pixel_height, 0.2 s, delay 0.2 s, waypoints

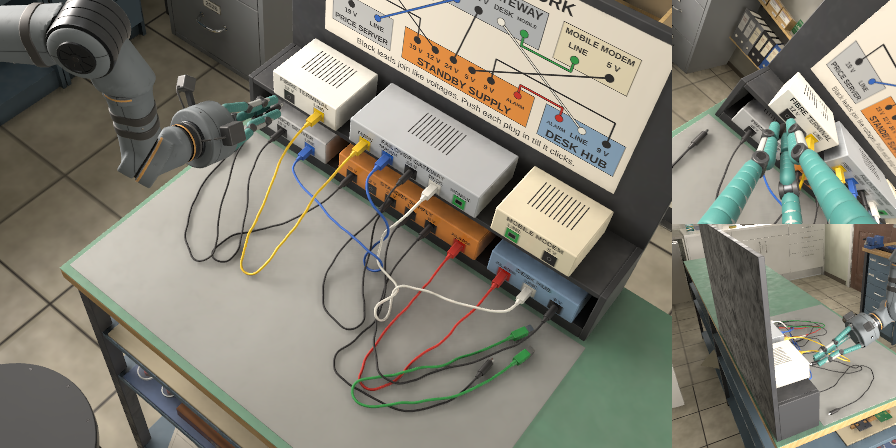R -80 1097 1087, 60 34 72, 22 -94 27, 13. Base. Camera 1257, 3 80 60, 100 -4 0

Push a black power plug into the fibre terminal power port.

R270105161502496499487 B500501500
